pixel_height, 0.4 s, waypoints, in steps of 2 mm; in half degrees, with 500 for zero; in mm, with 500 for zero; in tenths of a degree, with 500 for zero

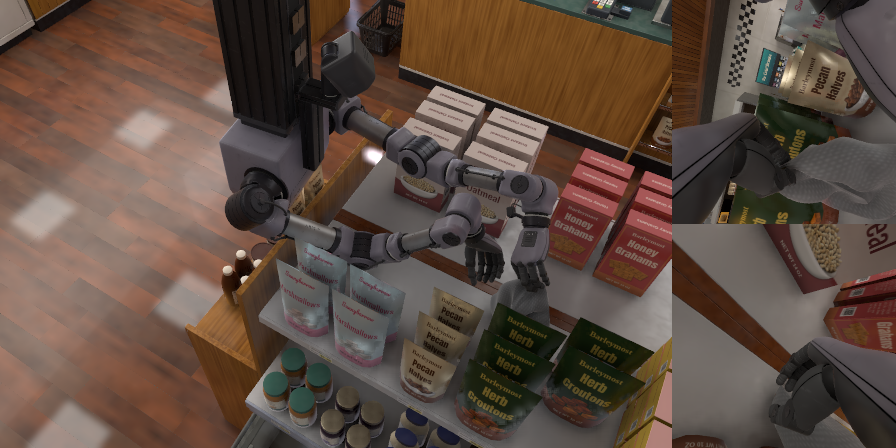R 371 1310 833, 2 74 -67, 68 48 55, 25, tips 15 27 124, 22 67 125, 5 67 125, -13 67 122, -32 68 110. L 465 1199 745, 34 80 -49, 65 18 74, 1, tips 15 -38 125, 21 -54 127, 5 -54 127, -11 -47 121, -28 -49 110. Base. Camera 2736, 0 79 61, 100 0 0

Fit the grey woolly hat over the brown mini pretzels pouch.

R476276715508517494501t500499500i500500500m500500500r500500500l500500500 L531283769500500500499t506459477i498526487m500514492r500500500l500500500 B500500500
